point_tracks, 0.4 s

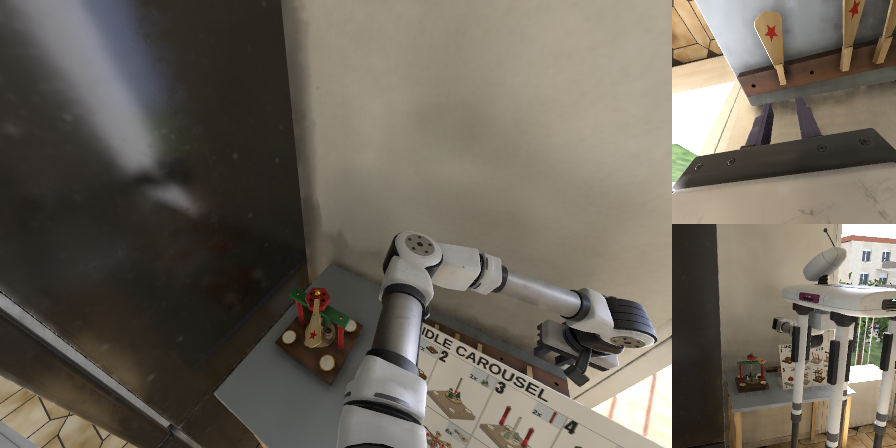R 514 319 566, 12 67 73, -87 -29 41, 32. Base. Camera 1485, 0 -81 -58
0: (580.4, 339.8, 0.479)
1: (561.8, 360.9, 0.556)
2: (535.3, 349.8, 0.577)
base: (0.000, 0.000, 0.000)

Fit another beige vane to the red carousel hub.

0: (571.8, 346.8, 0.495)
1: (555.0, 366.4, 0.573)
2: (529.5, 355.4, 0.594)
